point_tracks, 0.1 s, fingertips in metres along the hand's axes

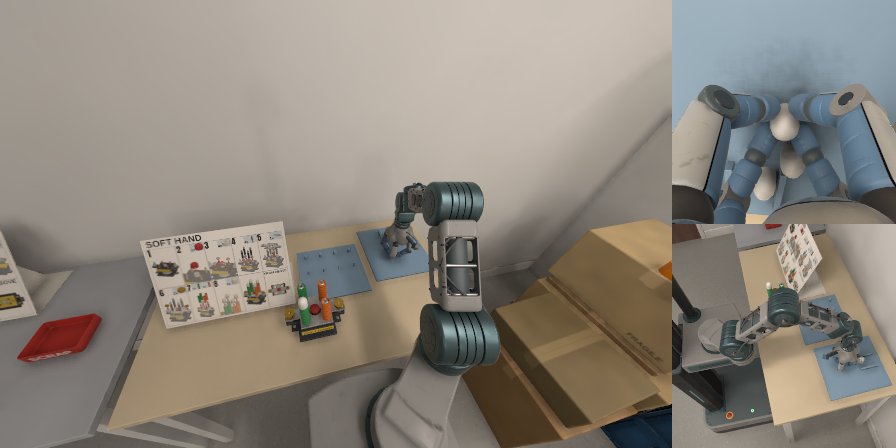R 244 119 941, 0 74 67, -91 -27 30, 19, tips 0 -18 157, 19 0 157, 0 21 158, -20 0 157. Base. Camera 748, 0 -75 -67
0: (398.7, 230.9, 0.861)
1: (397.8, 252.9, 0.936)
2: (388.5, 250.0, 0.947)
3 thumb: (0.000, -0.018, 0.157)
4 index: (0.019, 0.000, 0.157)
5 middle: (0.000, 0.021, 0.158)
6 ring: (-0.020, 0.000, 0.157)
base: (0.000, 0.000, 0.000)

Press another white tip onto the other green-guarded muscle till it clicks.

0: (396.7, 229.1, 0.841)
1: (394.2, 251.1, 0.918)
2: (388.3, 249.3, 0.925)
3 thumb: (0.000, -0.007, 0.152)
4 index: (0.002, 0.000, 0.149)
5 middle: (0.000, 0.003, 0.149)
6 ring: (-0.005, 0.000, 0.149)
